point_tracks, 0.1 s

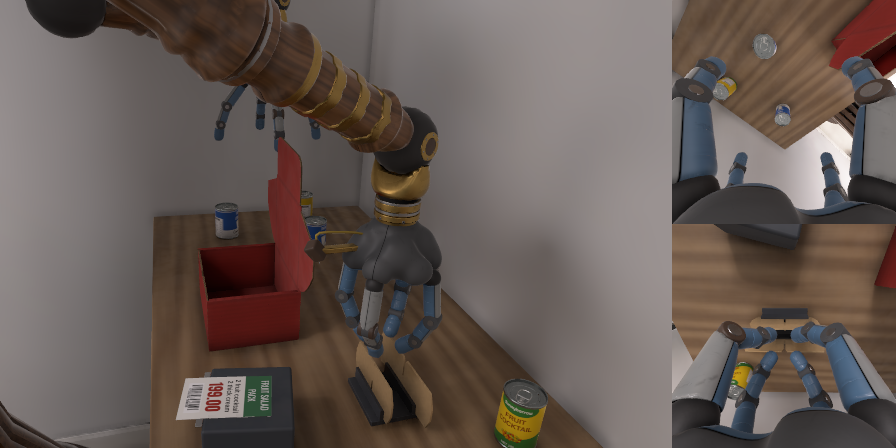R 69 159 733, -5 93 37, 45 -31 84, 35, tips 0 -28 179, 27 0 178, 0 27 178, -27 0 178. L -151 -206 1156, -6 93 37, 31 37 -87, 195, tips 0 110 179, 110 0 179, 0 -110 179, -110 0 179. Base. Camera 532, 6 -93 -37
0: (390.9, 258.6, 0.689)
1: (375.6, 344.1, 0.709)
2: (389.8, 325.2, 0.756)
3: (0.000, -0.028, 0.179)
4: (0.027, 0.000, 0.178)
5: (0.000, 0.027, 0.178)
6: (-0.027, 0.000, 0.178)
10: (268.6, 77.1, 1.111)
11: (278.2, 143.2, 1.062)
12: (259.2, 122.4, 1.250)
13: (0.000, 0.110, 0.179)
14: (0.110, 0.000, 0.179)
15: (0.000, -0.110, 0.179)
16: (-0.110, 0.000, 0.179)
base: (0.000, 0.000, 0.000)

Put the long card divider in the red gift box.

0: (391.0, 258.6, 0.689)
1: (375.6, 344.2, 0.709)
2: (389.9, 325.1, 0.756)
3: (0.000, -0.027, 0.179)
4: (0.028, 0.000, 0.179)
5: (0.000, 0.028, 0.179)
6: (-0.028, 0.000, 0.179)
10: (267.8, 76.8, 1.110)
11: (277.5, 143.0, 1.061)
12: (258.6, 122.3, 1.249)
base: (0.001, 0.000, 0.000)
